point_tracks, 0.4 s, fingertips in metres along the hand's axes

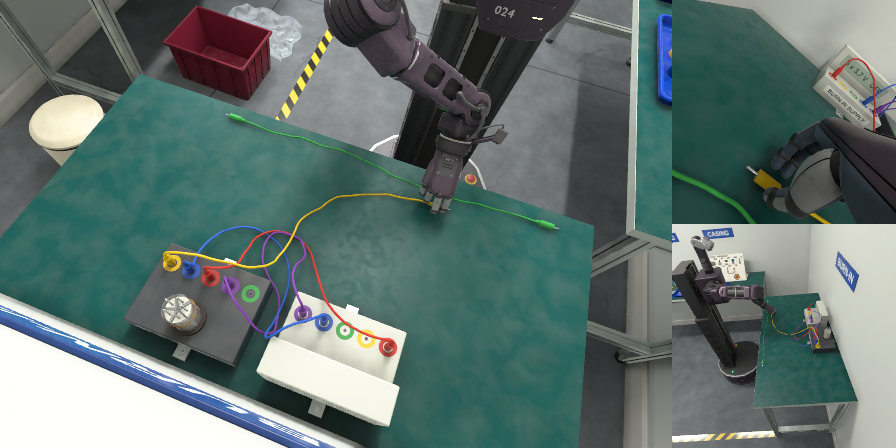R 214 -46 805, 1 46 89, -34 84 -43, 17, tips 13 24 105, 20 54 105, 5 54 106, -8 34 56, -18 33 50. Base. Camera 713, 6 -44 -90
0: (453.6, 166.5, 0.699)
1: (440.2, 193.5, 0.813)
2: (436.3, 208.0, 0.797)
3 thumb: (0.013, 0.024, 0.105)
4 index: (0.020, 0.054, 0.105)
5 middle: (0.005, 0.054, 0.106)
6 ring: (-0.008, 0.034, 0.056)
7 little: (-0.018, 0.033, 0.050)
base: (0.000, 0.000, 0.000)

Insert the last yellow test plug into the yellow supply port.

0: (450.9, 171.1, 0.712)
1: (438.3, 197.0, 0.827)
2: (434.3, 211.5, 0.810)
3 thumb: (0.013, 0.024, 0.104)
6 ring: (-0.008, 0.033, 0.055)
